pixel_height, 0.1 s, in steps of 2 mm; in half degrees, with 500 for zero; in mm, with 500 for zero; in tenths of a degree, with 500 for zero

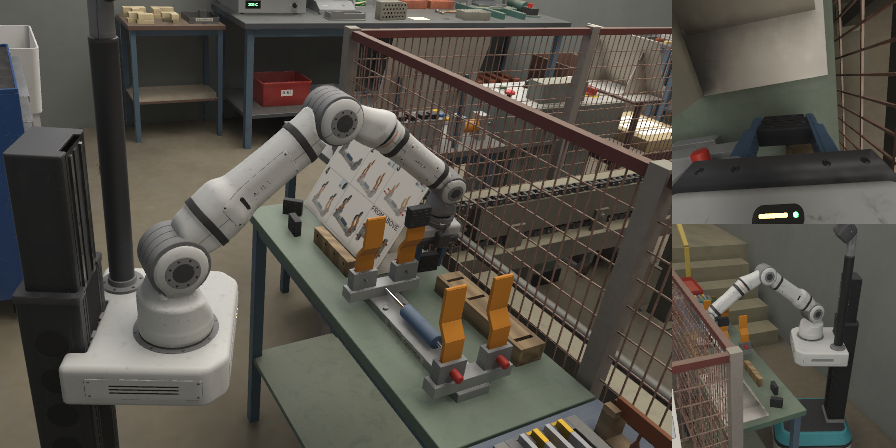R 295 787 1345, -5 99 11, 92 0 38, 56. Base. Camera 1657, 4 46 89, 100 -9 0

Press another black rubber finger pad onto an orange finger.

R439256450500500500490 B500500500
